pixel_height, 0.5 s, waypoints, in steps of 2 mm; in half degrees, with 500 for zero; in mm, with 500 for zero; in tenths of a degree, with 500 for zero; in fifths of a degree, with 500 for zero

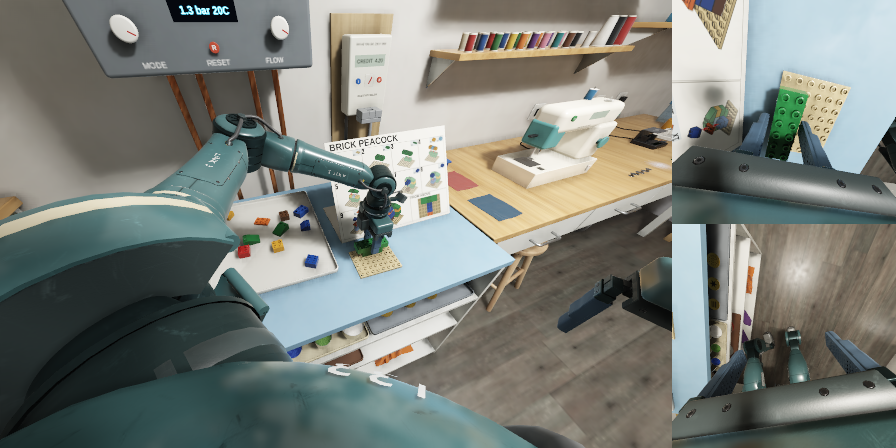R 348 290 91, 0 100 0, 73 0 -68, 110. L 102 480 447, 0 100 0, 31 0 -95, 42. Base. Head 43 42. Camera 1299, 0 67 74, 100 0 0

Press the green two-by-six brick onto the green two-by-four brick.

R632356504 L372236424 B500500500 E499500
